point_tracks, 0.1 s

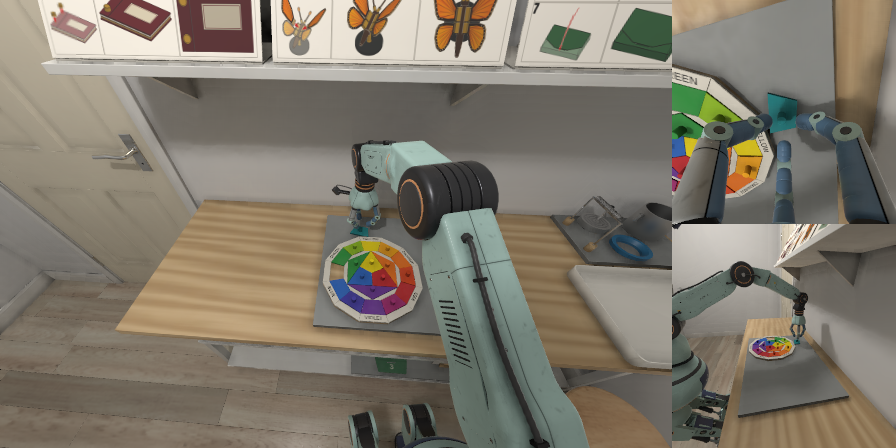R 88 -9 824, 1 69 72, 73 -50 46, 32, tips 0 -24 146, 21 12 146, -21 12 147. Base. Camera 660, 0 -69 -72
0: (362.9, 193.4, 0.737)
1: (355.1, 224.3, 0.812)
2: (365.5, 216.8, 0.837)
3: (0.000, -0.024, 0.146)
4: (0.021, 0.012, 0.146)
5: (-0.021, 0.012, 0.147)
base: (0.000, 0.000, 0.000)

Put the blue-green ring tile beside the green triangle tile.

0: (362.5, 194.9, 0.740)
1: (355.4, 225.0, 0.817)
2: (364.4, 218.5, 0.838)
3: (0.000, -0.019, 0.146)
4: (0.017, 0.010, 0.146)
5: (-0.017, 0.009, 0.147)
